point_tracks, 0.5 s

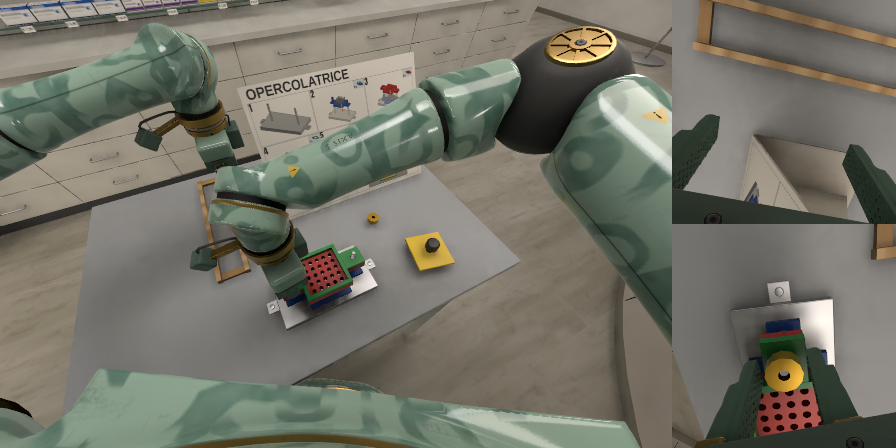R -86 100 428, 1 58 81, -52 -69 50, 37. L -209 -88 491, 0 58 81, -43 -74 53, 100. Base. Camera 498, 0 -58 -81
0: (270.6, 244.8, 0.330)
1: (293.0, 293.1, 0.414)
2: (279.5, 267.1, 0.442)
10: (206.4, 125.5, 0.394)
11: (226.0, 161.6, 0.523)
12: (238.1, 200.0, 0.460)
base: (0.000, 0.000, 0.000)

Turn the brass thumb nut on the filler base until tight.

0: (270.8, 244.3, 0.330)
1: (302.0, 278.0, 0.429)
2: (269.7, 280.1, 0.427)
10: (206.6, 125.5, 0.394)
11: (226.1, 161.6, 0.523)
12: (238.2, 199.9, 0.460)
